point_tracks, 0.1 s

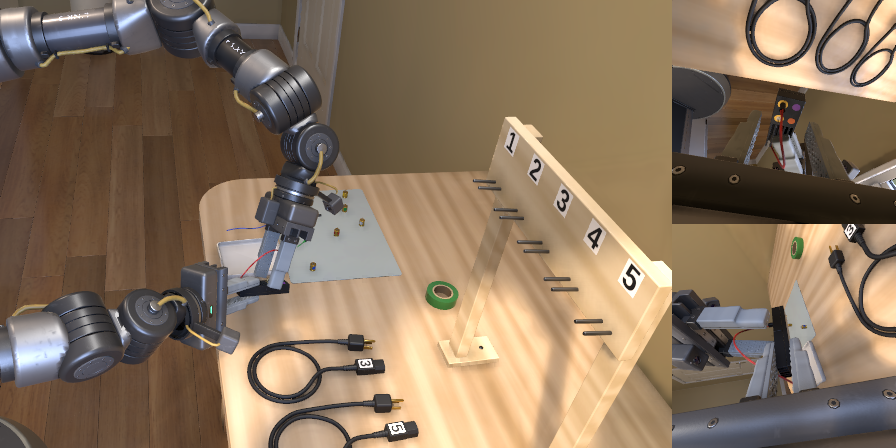R -131 100 991, 56 -14 82, -7 98 21, 14. L -104 78 1006, -30 95 8, 45 22 -87, 50. Camera 851, 12 -80 -59
0: (190.0, 308.5, 0.892)
1: (248.9, 278.3, 0.987)
2: (248.0, 299.9, 0.994)
10: (291.1, 199.7, 0.997)
11: (276.3, 280.5, 0.976)
12: (259.9, 267.5, 1.037)

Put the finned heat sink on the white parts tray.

0: (189.8, 308.4, 0.892)
1: (248.5, 282.6, 0.988)
2: (248.0, 295.3, 0.993)
10: (289.0, 205.2, 0.997)
11: (274.2, 286.1, 0.977)
12: (257.9, 272.8, 1.037)
